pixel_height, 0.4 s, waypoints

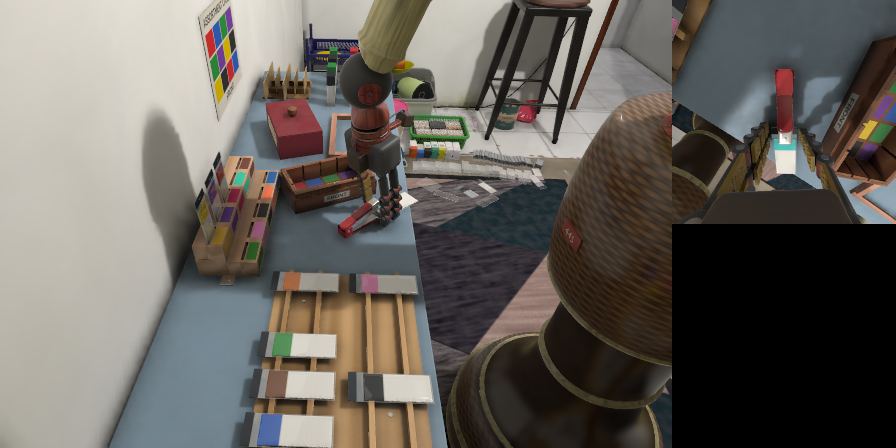R 88 531 667, 15 98 13, -66 0 75, 47. Camera 553, 0 65 76, 100 0 0

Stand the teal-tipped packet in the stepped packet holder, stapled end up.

R377206020500500500492
